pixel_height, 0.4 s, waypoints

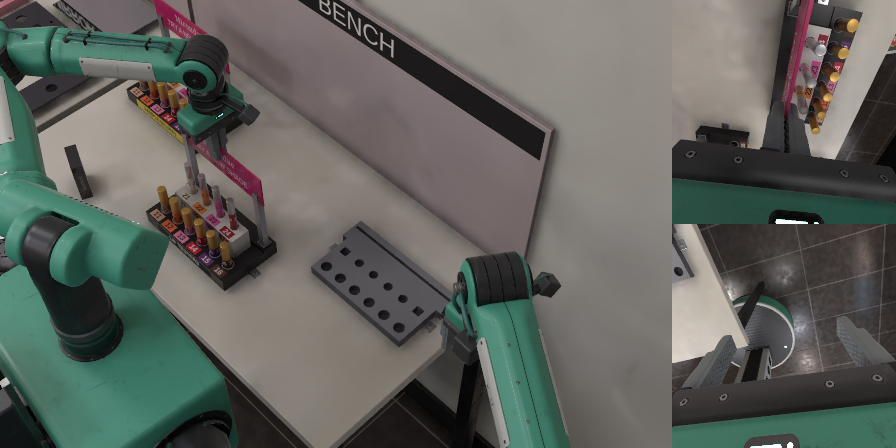R 167 1152 653, 0 100 0, 63 0 -78, 110. L -242 1231 1147, 0 100 0, -73 0 -69, 2. Camera 1434, -2 78 62, 100 3 0

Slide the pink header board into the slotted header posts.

R478368282 L218150204499499500538
